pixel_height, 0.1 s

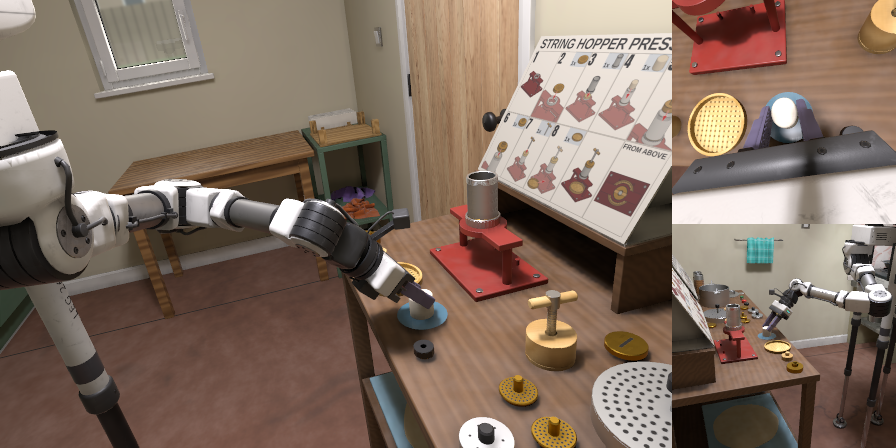R 76 420 631, 63 74 24, 35 1 -93, 34. Base. Camera 467, -6 40 92, 99 15 0

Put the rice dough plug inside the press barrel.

R418285061500500500498 B500500500
